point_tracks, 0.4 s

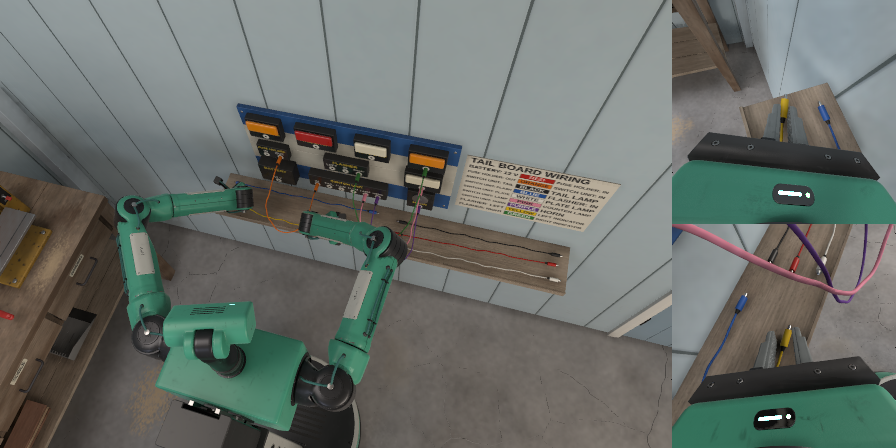R 68 28 1863, 74 14 65, 23 87 -45, 24. L -416 -112 1965, -46 -11 88, 69 -67 27, 11. Base. Camera 1713, -8 -44 -89
0: (328.9, 226.1, 1.785)
1: (352.3, 225.5, 1.873)
2: (355.3, 236.1, 1.854)
10: (234.7, 195.6, 1.859)
11: (228.9, 190.9, 1.969)
12: (222.7, 196.3, 1.961)
base: (0.000, 0.000, 0.000)

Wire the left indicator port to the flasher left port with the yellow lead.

0: (329.3, 228.2, 1.800)
1: (352.6, 227.5, 1.888)
2: (355.5, 238.1, 1.868)
10: (234.7, 195.6, 1.859)
11: (227.8, 191.8, 1.968)
12: (223.8, 195.3, 1.962)
